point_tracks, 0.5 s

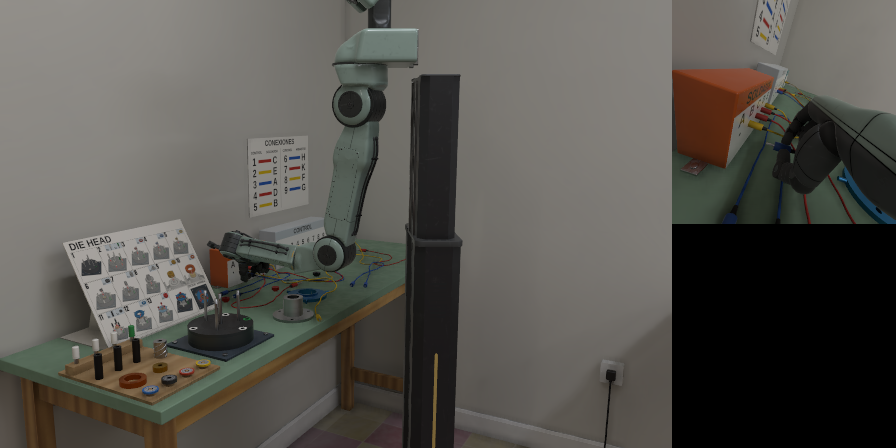R -286 179 2084, -10 79 61, 54 -47 70, 1, tips 22 41 128, 25 68 131, 8 54 77, -14 52 68. Base. Camera 586, 0 -98 -18
0: (251.9, 248.9, 2.011)
1: (249.2, 277.2, 2.077)
2: (253.1, 274.0, 2.091)
3: (0.022, 0.041, 0.128)
4: (0.025, 0.068, 0.131)
5: (0.008, 0.054, 0.077)
6: (-0.014, 0.052, 0.068)
base: (0.000, 0.000, 0.000)

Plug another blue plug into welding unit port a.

0: (241.2, 248.1, 2.032)
1: (239.3, 276.2, 2.098)
2: (243.0, 273.1, 2.112)
3: (0.023, 0.045, 0.126)
4: (0.026, 0.063, 0.129)
5: (0.008, 0.054, 0.076)
6: (-0.014, 0.052, 0.067)
